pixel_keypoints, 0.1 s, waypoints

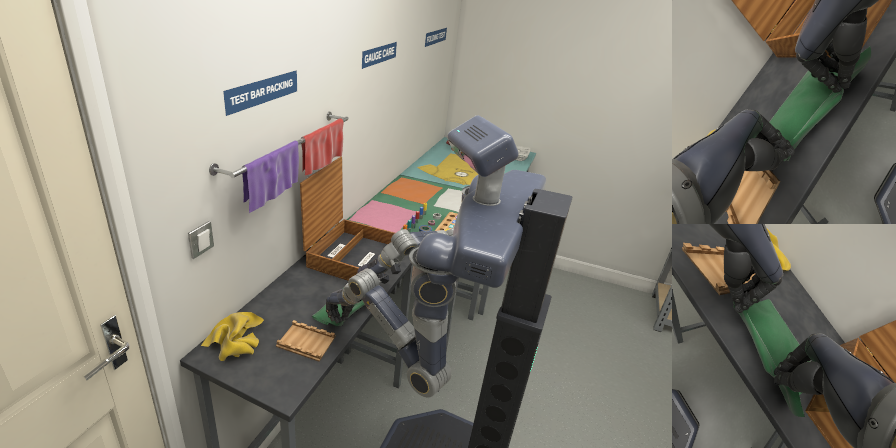R 110 246 1618, 0 88 48, -100 -4 8, 0, tips 16 43 126, 22 53 126, 6 50 127, -13 47 122, -28 49 110. L 27 303 1513, 0 88 47, 57 39 -73, 0, tips 12 -50 122, 21 -47 125, 1 -50 126, -13 -47 121, -28 -49 109. Base. Camera 1831, 1 -88 -48

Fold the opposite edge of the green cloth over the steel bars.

R531562501533605501527605501t504543477i497473487m499486492r500501500l500501500 L508593502509641501505636501t508468481i497521490m504513493r500500500l500500500 B500500500
